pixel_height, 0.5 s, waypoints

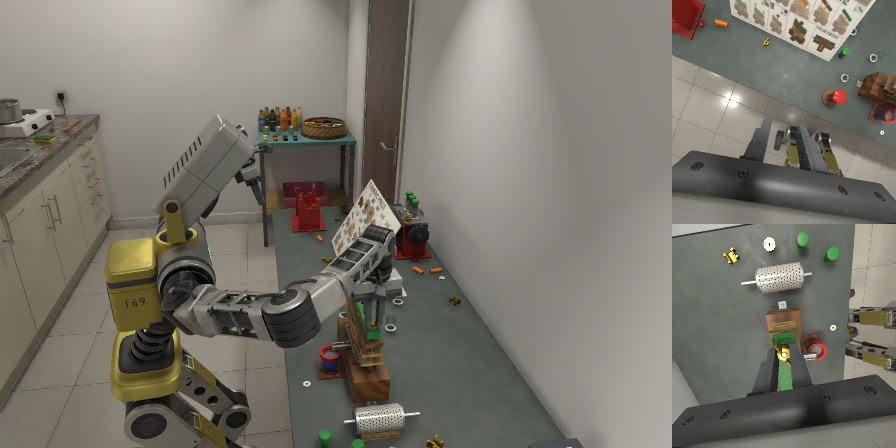R 99 684 916, 0 100 0, -97 0 -25, 16. L -227 580 1387, 29 95 10, 33 0 -94, 35. Base. Camera 911, 1 43 90, 100 -2 0

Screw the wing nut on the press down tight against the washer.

R372319228500578500495 L259197332 B500500500
